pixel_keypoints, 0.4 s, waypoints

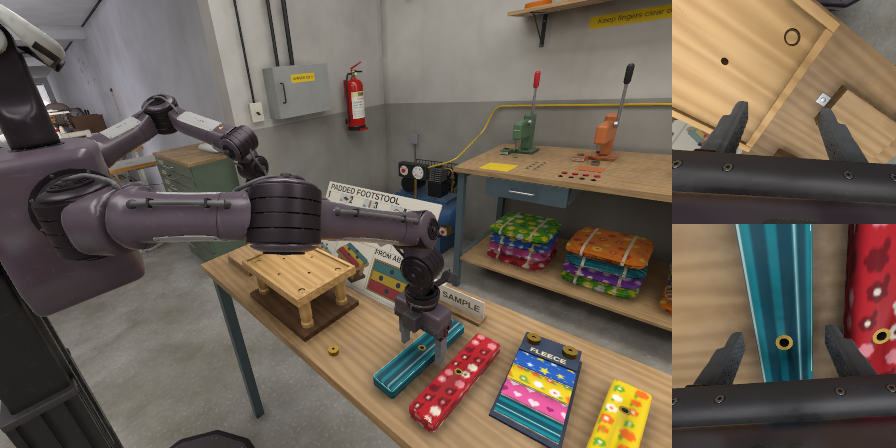R 188 270 718, 10 91 41, 64 25 -73, 78. L -208 33 989, 10 91 41, -94 -6 35, 69. Base. Camera 589, -10 -91 -41

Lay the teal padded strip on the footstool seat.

R584618502573673485596695522 L423459500 B500500500
